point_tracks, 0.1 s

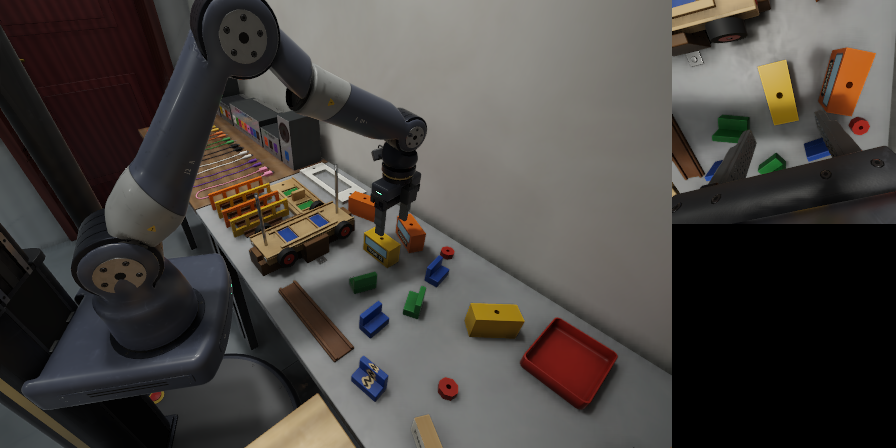R 130 -4 765, 1 78 62, 75 -42 52, 72. Base. Camera 594, -2 -79 -62
0: (396.4, 176.5, 0.690)
1: (377.4, 229.8, 0.741)
2: (403.6, 213.5, 0.788)
base: (0.000, 0.000, 0.000)

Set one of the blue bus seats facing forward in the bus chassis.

0: (418.9, 184.1, 0.673)
1: (398.6, 238.5, 0.723)
2: (423.1, 220.6, 0.772)
